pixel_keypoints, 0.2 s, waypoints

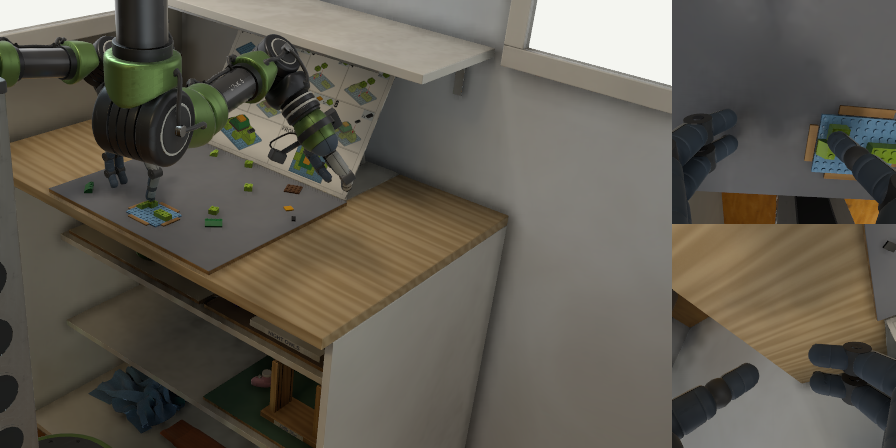R 9 -69 1517, 37 69 62, -44 -45 78, 35, tips 0 -27 129, 12 26 130, -12 26 130. L -379 -71 1683, -7 88 46, 78 34 -53, 73, tips 0 44 144, 12 -45 146, -12 -45 146. Base. Camera 779, 8 -88 -46

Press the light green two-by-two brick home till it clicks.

R477358500513450499496427502t500500500i500500500m500500500 L298366503315467504281440505t500503502i500501500m500500500 B500500500
